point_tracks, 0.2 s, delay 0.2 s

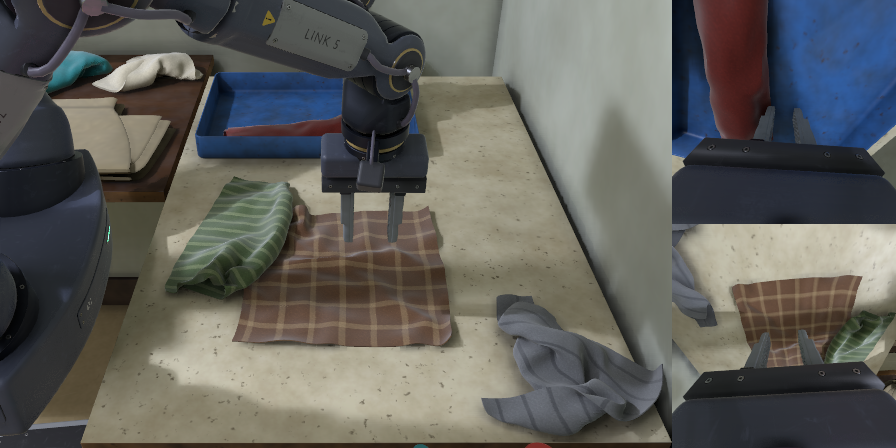R 40 6 806, 0 75 67, -100 0 0, 40. L 32 -214 1296, 2 81 59, -32 -55 77, 26. Base. Camera 611, 0 -81 -59
0: (373.4, 143.8, 0.726)
1: (395.3, 228.6, 0.806)
2: (343.7, 228.5, 0.806)
10: (351.6, 47.1, 1.226)
11: (348.1, 103.4, 1.314)
12: (356.5, 113.8, 1.278)
base: (0.000, 0.000, 0.000)

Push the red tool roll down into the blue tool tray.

0: (373.4, 143.9, 0.726)
1: (395.3, 228.7, 0.806)
2: (343.7, 228.5, 0.806)
10: (352.3, 47.9, 1.222)
11: (350.6, 105.9, 1.305)
12: (356.2, 113.2, 1.280)
